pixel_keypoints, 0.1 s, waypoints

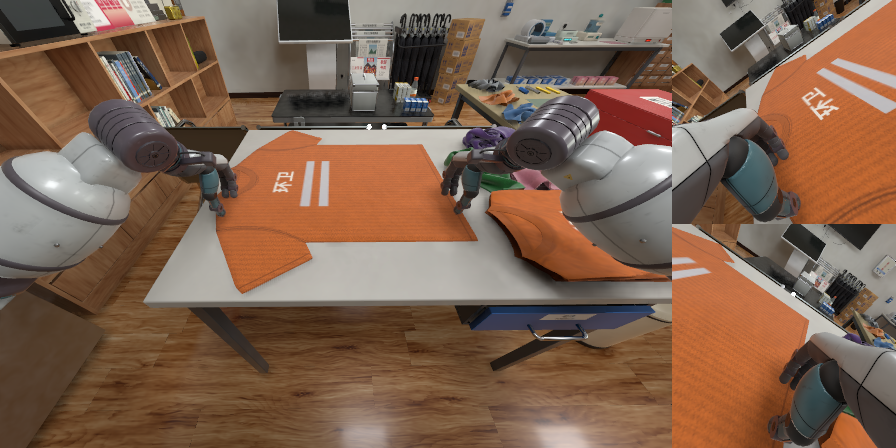R 309 -68 587, 0 69 72, 0 -72 69, 52, tips 21 22 153, 30 94 155, 6 94 154. L -292 -62 591, 0 70 71, 0 71 -70, 53, tips 21 -21 153, 30 -94 155, 6 -94 154. Base. Head 0 46. Camera 1218, 0 -70 -72

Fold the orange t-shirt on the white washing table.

R635401507621477501610448510t500500500i500500500m500500499 L371405505385478510394454500t500499500i500500500m500500500 B500499500
